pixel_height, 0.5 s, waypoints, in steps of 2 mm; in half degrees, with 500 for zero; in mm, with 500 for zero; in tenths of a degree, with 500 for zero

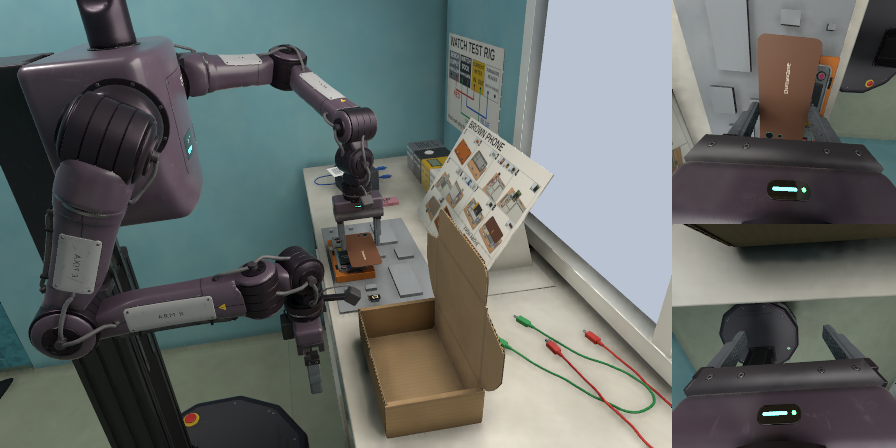R -98 642 663, 0 100 0, 17 0 -99, 110. L 11 572 977, 1 100 0, -99 1 -13, 70. Base. Camera 1395, -4 47 88, 100 8 0

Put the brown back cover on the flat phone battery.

R311361377 L347242404500500501497 B500500500
